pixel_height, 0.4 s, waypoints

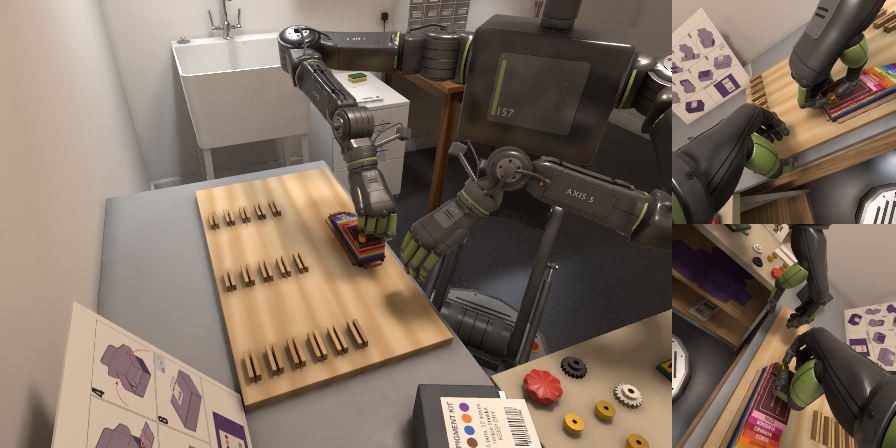R 86 534 695, 0 100 0, 36 0 -93, 3, tips 18 34 106, 18 59 107, 7 45 63, -10 42 56, -22 42 51. L 162 529 615, -6 99 13, 91 0 41, 35, tips 15 -22 125, 21 -71 125, 4 -72 126, -12 -73 122, -27 -75 109. Base. Camera 618, 0 59 81, 100 0 0

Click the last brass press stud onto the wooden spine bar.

R377236080500500500498t501509496i502490494m500500500r500500501l500500500 L422259088500500500501t500500500i500500500m500500500r500500500l500500500 B500500500
